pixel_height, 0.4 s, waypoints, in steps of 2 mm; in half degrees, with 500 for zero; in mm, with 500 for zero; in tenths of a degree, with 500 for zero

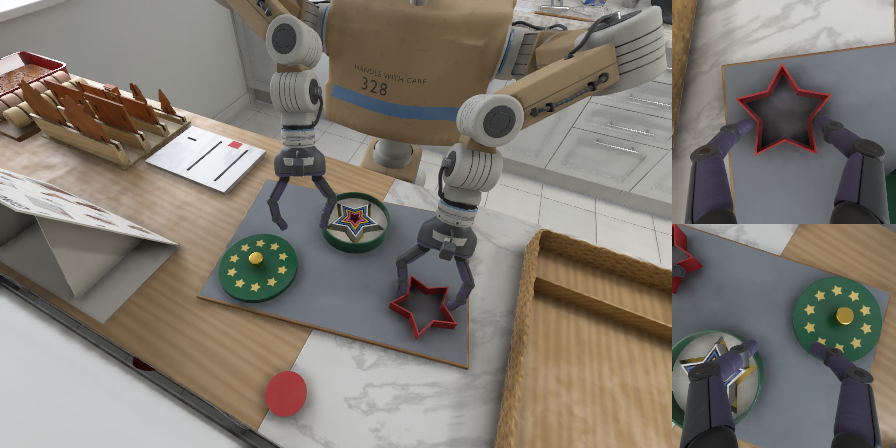R -58 483 405, 2 88 -48, -100 1 -3, 61, tips 0 -39 146, 0 38 147. L 170 528 275, -17 88 -45, -94 0 34, 74, tips 0 46 146, 0 -45 147. Base. Camera 1427, 1 77 64, 100 -1 0

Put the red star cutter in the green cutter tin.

R252246468499496501500t500500500 L426294449500500500501t500501500i500500500 B500500500
